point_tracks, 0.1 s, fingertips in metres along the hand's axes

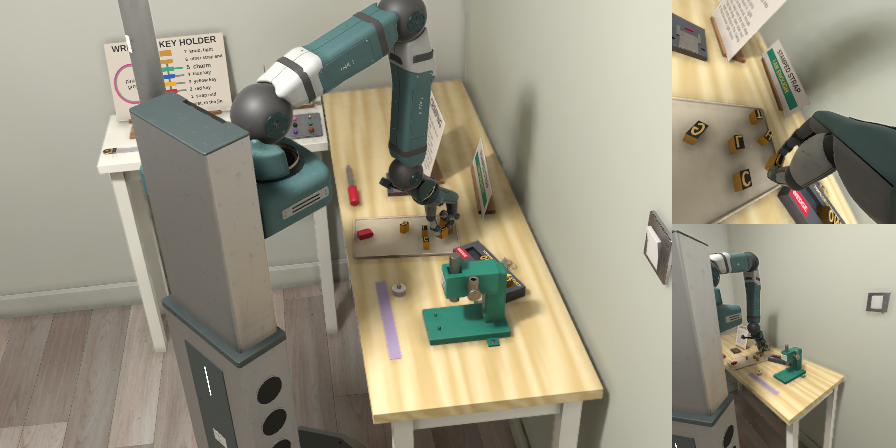R 253 10 2085, 11 83 54, 78 -41 47, 8, tips 15 30 124, 15 63 125, 7 43 70. Base. Camera 1275, -7 -82 -57
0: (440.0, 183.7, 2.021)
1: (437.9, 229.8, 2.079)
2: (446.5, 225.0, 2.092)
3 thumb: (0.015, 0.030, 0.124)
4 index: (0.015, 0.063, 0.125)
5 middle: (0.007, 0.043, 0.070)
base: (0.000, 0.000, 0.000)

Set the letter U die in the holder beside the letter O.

0: (450.4, 181.5, 1.992)
1: (447.7, 227.8, 2.051)
2: (454.3, 224.8, 2.060)
3 thumb: (0.015, 0.035, 0.123)
4 index: (0.016, 0.059, 0.125)
5 middle: (0.007, 0.043, 0.069)
